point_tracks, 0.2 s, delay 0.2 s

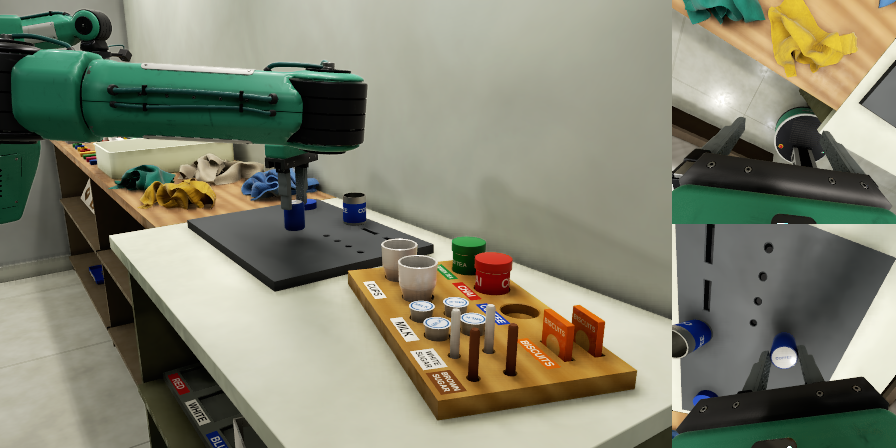R -83 -46 1166, 3 96 28, -53 25 -81, 40. L -561 -258 1427, 2 96 28, 79 15 -60, 110. Base. Camera 378, -2 -96 -28
0: (290.3, 138.8, 1.132)
1: (301.9, 196.3, 1.190)
2: (283.9, 203.1, 1.142)
10: (95.9, 64.7, 1.394)
11: (117.8, 117.4, 1.388)
12: (88.0, 114.9, 1.466)
base: (0.000, 0.000, 0.000)

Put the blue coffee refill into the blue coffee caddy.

0: (310.0, 104.5, 1.151)
1: (320.1, 162.9, 1.208)
2: (304.0, 167.8, 1.162)
10: (95.8, 64.7, 1.394)
11: (117.8, 117.5, 1.388)
12: (88.0, 115.0, 1.466)
